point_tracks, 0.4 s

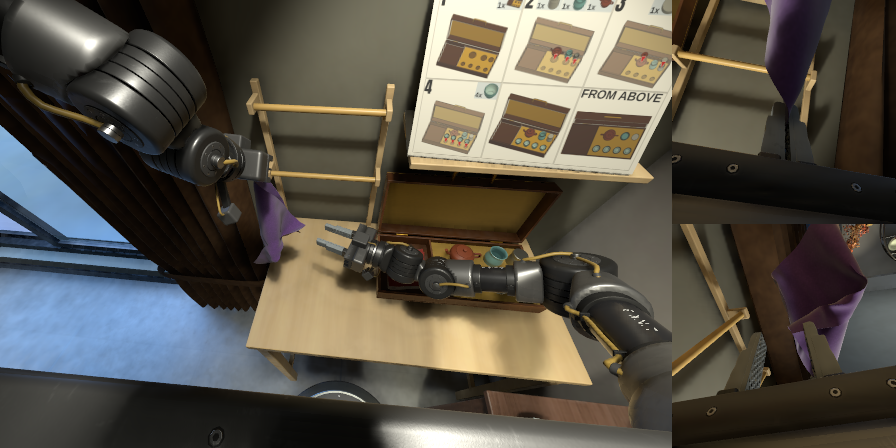R -27 29 649, -92 -32 25, -40 72 -57, 40. L -157 -108 512, 12 -8 99, -98 -14 11, 2. Base. Head 5 52. Camera 759, 0 -62 -78
0: (368.4, 249.9, 0.620)
1: (329.4, 225.6, 0.666)
2: (319.5, 242.9, 0.632)
10: (226.0, 160.7, 0.393)
11: (253.5, 169.5, 0.513)
12: (263.6, 170.8, 0.510)
base: (0.000, 0.000, 0.000)
head: (0.079, 0.899)

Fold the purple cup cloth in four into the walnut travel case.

0: (356.6, 256.8, 0.628)
1: (322.0, 229.9, 0.682)
2: (310.0, 246.1, 0.649)
10: (225.8, 160.7, 0.393)
11: (252.9, 169.5, 0.513)
12: (263.9, 170.9, 0.511)
head: (0.078, 0.898)
